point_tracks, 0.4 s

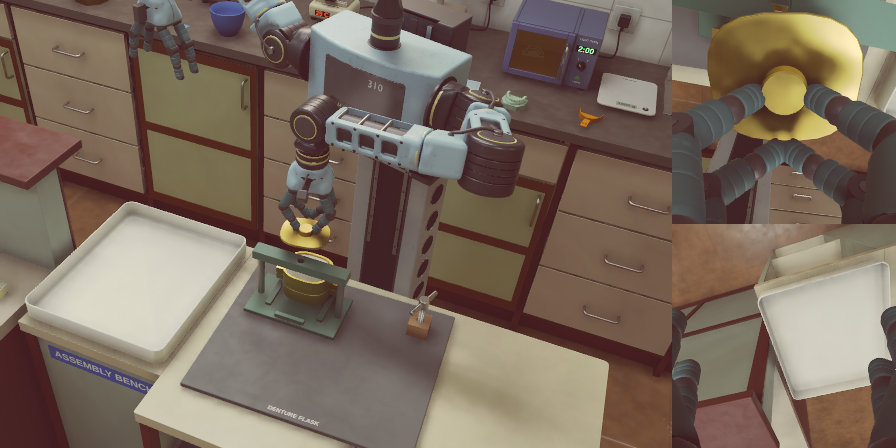R -340 -324 1400, -6 77 63, 80 42 -43, 112, tips 19 -66 131, 19 66 131, -19 66 131, -19 -66 131. L -53 -8 1352, -8 78 63, -98 -17 9, 20, tips 19 18 130, 19 -18 130, -19 -5 125, -19 5 125. Base. Camera 1036, 7 -77 -63
0: (156.2, -1.5, 1.324)
1: (139.3, 47.2, 1.429)
2: (185.6, 68.9, 1.372)
3: (0.019, -0.066, 0.131)
4: (0.019, 0.066, 0.131)
5: (-0.019, 0.066, 0.131)
6: (-0.019, -0.066, 0.131)
10: (310.8, 166.7, 1.277)
11: (296.9, 217.2, 1.354)
12: (317.6, 220.8, 1.350)
13: (0.019, 0.018, 0.130)
14: (0.019, -0.018, 0.130)
15: (-0.019, -0.005, 0.125)
16: (-0.019, 0.005, 0.125)
base: (0.000, 0.000, 0.000)

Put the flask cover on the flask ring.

0: (156.3, -1.5, 1.324)
1: (139.2, 47.1, 1.429)
2: (185.6, 68.9, 1.372)
10: (319.9, 191.5, 1.326)
11: (310.4, 238.4, 1.405)
12: (322.3, 242.0, 1.399)
13: (0.019, -0.009, 0.116)
14: (0.019, 0.022, 0.103)
15: (-0.019, 0.019, 0.107)
16: (-0.019, -0.019, 0.108)
